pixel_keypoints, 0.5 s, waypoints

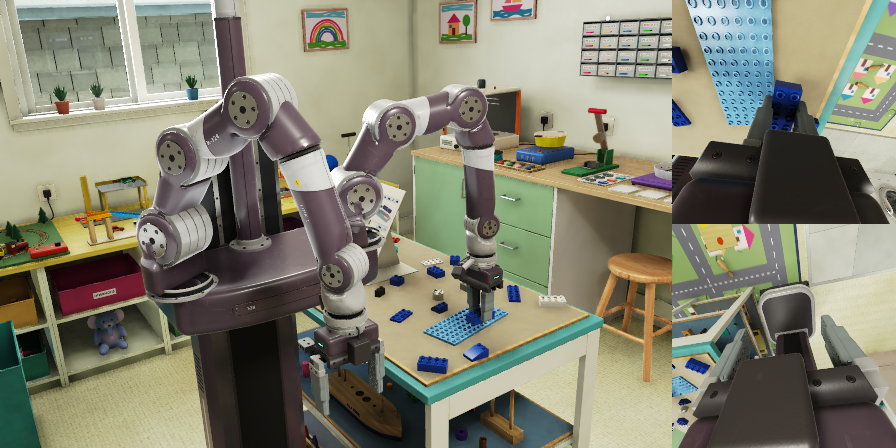R 22 278 980, 5 95 31, -85 20 -49, 94. L 344 211 1426, 6 95 31, 53 23 -82, 30. Base. Camera 731, -5 -95 -31

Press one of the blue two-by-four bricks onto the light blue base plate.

R509653500541734500483769500 L614570524621641528608633520 B500500500
